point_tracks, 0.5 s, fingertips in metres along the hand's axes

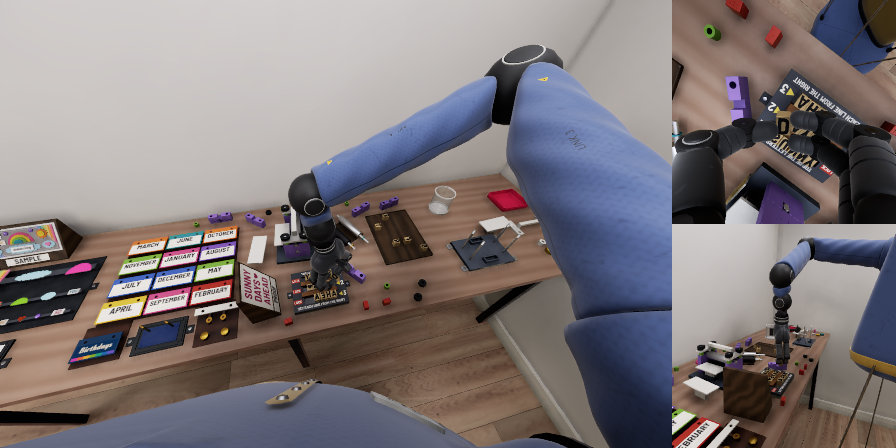R -5 172 736, 13 64 76, -72 59 -37, 11, tips 0 -18 159, 15 16 160, -15 16 160. Base. Camera 756, 0 -67 -74
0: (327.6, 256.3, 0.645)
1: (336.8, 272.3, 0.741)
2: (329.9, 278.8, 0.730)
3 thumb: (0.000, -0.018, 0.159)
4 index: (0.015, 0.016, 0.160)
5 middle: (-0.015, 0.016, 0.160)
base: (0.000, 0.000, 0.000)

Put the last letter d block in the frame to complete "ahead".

0: (297.5, 273.9, 0.627)
1: (311.6, 290.0, 0.719)
2: (305.6, 291.9, 0.718)
3 thumb: (0.000, -0.015, 0.157)
4 index: (0.015, 0.013, 0.159)
5 middle: (-0.015, 0.013, 0.159)
